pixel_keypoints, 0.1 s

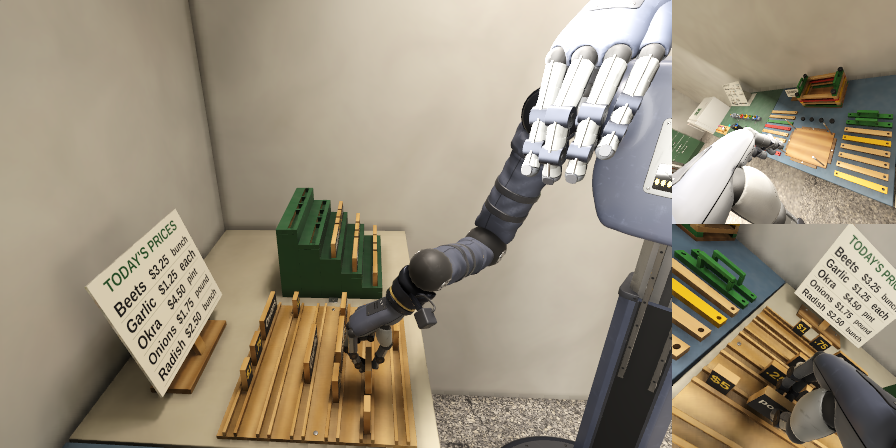R 61 262 777, 3 91 41, -100 -1 8, 7, tips 15 35 124, 24 58 125, 6 57 126, -10 40 61, -21 40 55. L 205 -67 366, 3 91 41, 72 -31 62, 96, tips 15 12 123, 21 -106 124, 4 -106 125, -13 -107 122, -28 -104 102. Base. Camera 633, -3 -91 -41

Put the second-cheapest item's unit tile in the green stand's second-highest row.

R528586503533665504523666503t502515495i499494498m499493497r500500497l500499499 L758159500
